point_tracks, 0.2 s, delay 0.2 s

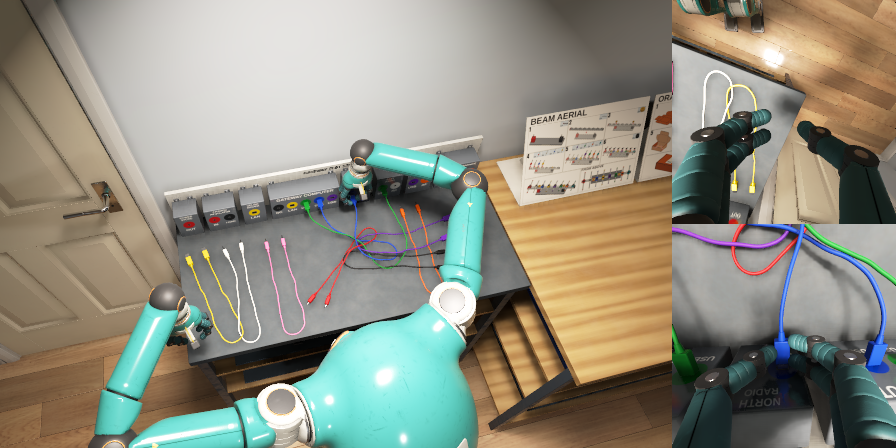R 54 -81 1593, -9 49 87, -96 19 -20, 10, tips 0 -16 144, 12 12 146, -12 12 146. L -360 281 1272, -2 52 86, -85 44 -28, 27, tips 0 23 146, 12 -21 147, -12 -21 147. Base. Camera 1384, 2 -53 -85
0: (356.9, 175.4, 1.489)
1: (356.8, 196.5, 1.596)
2: (347.6, 198.2, 1.590)
3: (0.000, -0.016, 0.144)
4: (0.012, 0.012, 0.146)
5: (-0.012, 0.012, 0.146)
10: (179.8, 317.9, 1.170)
11: (182.9, 339.7, 1.266)
12: (200.1, 330.3, 1.279)
13: (0.000, 0.023, 0.146)
14: (0.012, -0.021, 0.147)
15: (-0.012, -0.021, 0.147)
base: (0.000, 0.000, 0.000)

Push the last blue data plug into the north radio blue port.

0: (356.1, 173.1, 1.493)
1: (354.4, 194.6, 1.599)
2: (348.4, 195.7, 1.595)
3: (0.000, 0.003, 0.135)
4: (0.012, -0.004, 0.140)
5: (-0.012, -0.003, 0.139)
10: (179.8, 317.9, 1.170)
11: (182.9, 339.7, 1.266)
12: (200.2, 330.3, 1.279)
